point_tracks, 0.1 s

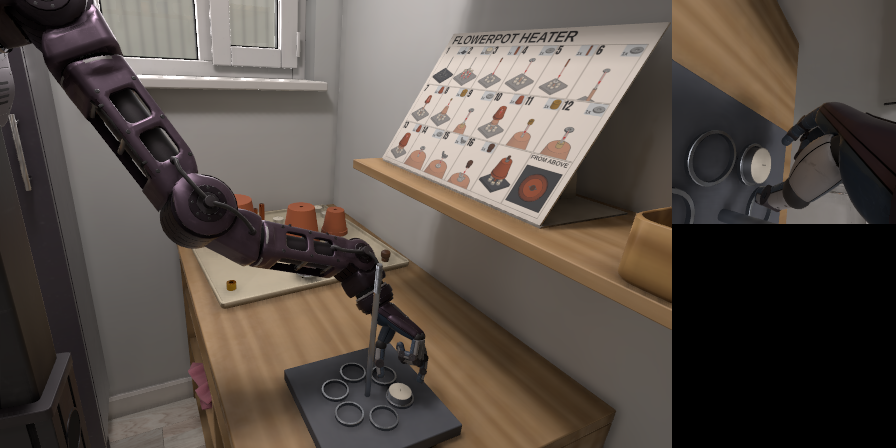R 107 246 681, -10 99 -12, 99 9 -9, 33, tips 13 8 105, 13 71 105, 5 36 62, -8 33 55, -18 33 50. Base. Camera 1319, 5 -93 -37
0: (405.6, 299.0, 0.695)
1: (383.5, 370.6, 0.683)
2: (416.2, 374.5, 0.679)
3: (0.013, 0.008, 0.105)
4: (0.013, 0.071, 0.105)
5: (0.005, 0.036, 0.062)
6: (-0.008, 0.033, 0.055)
7: (-0.018, 0.033, 0.050)
base: (0.000, 0.000, 0.000)

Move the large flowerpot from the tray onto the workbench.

0: (393.6, 285.6, 0.717)
1: (373.1, 355.3, 0.706)
2: (406.4, 357.5, 0.706)
3: (0.013, 0.005, 0.105)
4: (0.013, 0.074, 0.105)
6: (-0.009, 0.033, 0.055)
